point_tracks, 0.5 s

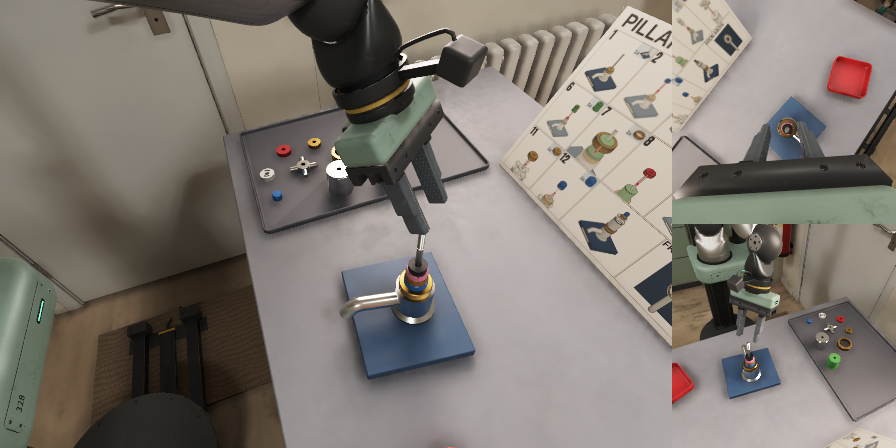R 95 -18 402, 45 73 51, -53 68 -51, 38. Base. Camera 530, -9 -64 -76
0: (381.0, 105.4, 0.341)
1: (435.9, 188.9, 0.417)
2: (413.2, 225.2, 0.387)
base: (0.000, 0.000, 0.000)

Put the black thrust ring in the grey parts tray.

0: (381.3, 118.9, 0.347)
1: (435.5, 198.9, 0.423)
2: (413.0, 235.3, 0.393)
